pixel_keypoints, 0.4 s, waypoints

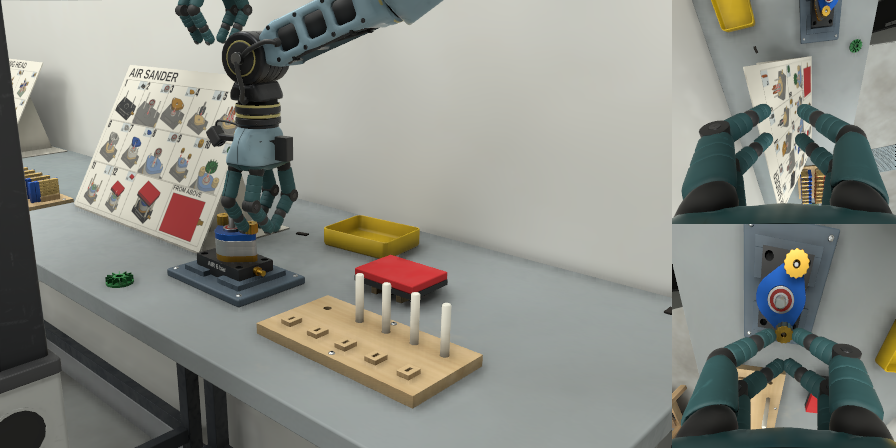R -102 -1 975, 0 96 28, 58 -22 78, 14, tips 19 -15 130, 19 15 131, -19 6 128, -19 -6 127. L -193 -303 1144, 1 96 29, -78 19 -60, 26, tips 19 21 131, 19 -21 131, -19 -21 131, -19 21 131. Base. Camera 1258, -1 -96 -29

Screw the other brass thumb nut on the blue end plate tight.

R409368491404499507419499479t500507498i500486495m500497499r500503499 L375118500368218501390216499t500499500i500500500m500500500r500499500 B500500500
